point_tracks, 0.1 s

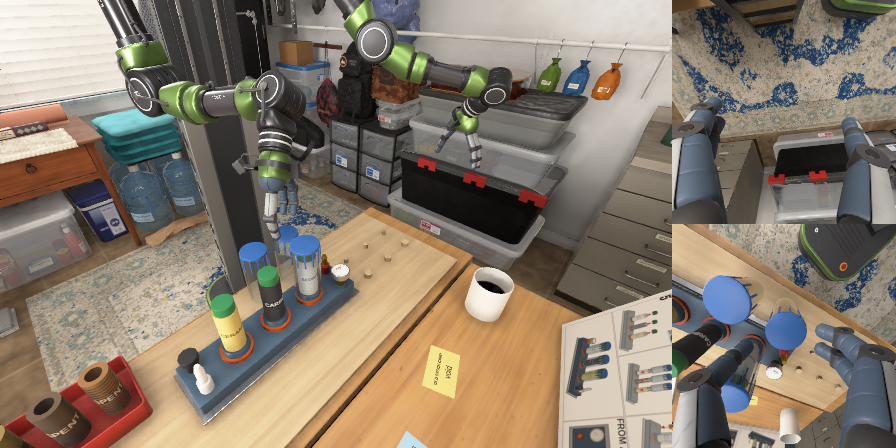R -111 -8 638, 1 81 59, 16 -58 80, 68, tips 0 -43 146, 12 42 147, -12 42 147. L 392 -221 1002, 0 81 59, -55 -49 68, 126, tips 0 75 145, 12 -74 147, -12 -74 147. Base. Camera 1383, -1 -81 -59
0: (274.2, 166.1, 0.567)
1: (274.8, 231.9, 0.603)
2: (287.4, 207.6, 0.673)
3: (0.000, -0.043, 0.146)
4: (0.012, 0.042, 0.147)
5: (-0.012, 0.042, 0.147)
10: (464.0, 118.2, 0.931)
11: (437.7, 148.0, 1.051)
12: (474.3, 163.3, 0.952)
13: (0.000, 0.075, 0.145)
14: (0.012, -0.074, 0.147)
15: (-0.012, -0.074, 0.147)
base: (0.000, 0.000, 0.000)

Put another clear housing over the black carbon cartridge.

0: (274.5, 167.9, 0.570)
1: (275.0, 233.4, 0.605)
2: (287.6, 208.9, 0.676)
4: (0.012, 0.042, 0.146)
5: (-0.012, 0.041, 0.147)
10: (464.0, 118.1, 0.931)
11: (437.7, 148.0, 1.051)
12: (474.2, 163.2, 0.952)
base: (0.000, 0.000, 0.001)
